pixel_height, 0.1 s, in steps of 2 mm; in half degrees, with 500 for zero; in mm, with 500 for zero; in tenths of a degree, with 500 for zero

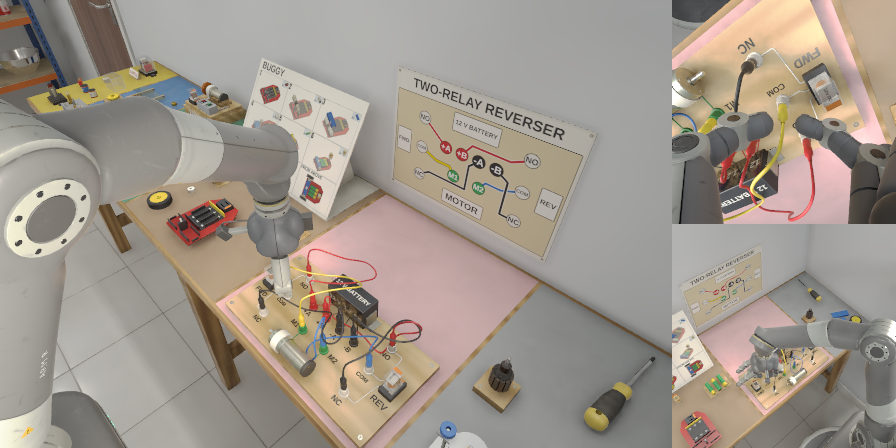R -123 631 567, 0 100 0, -14 0 99, 20, tips 0 -22 166, 30 112 167, 0 21 170, -30 112 167. Base. Camera 1553, -2 66 75, 100 3 0

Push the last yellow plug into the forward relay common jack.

R283276461500500500593t500452509i500512490m500548508r500513489 B500500500
